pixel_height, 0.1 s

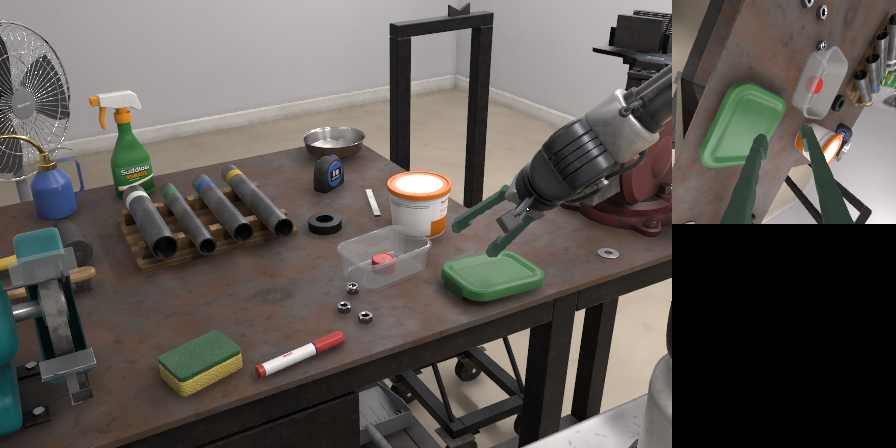R 204 511 980, -35 73 59, -80 -56 22, 50. Camera 593, -2 44 90, 100 4 0

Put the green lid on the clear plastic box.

R478244065502511508500
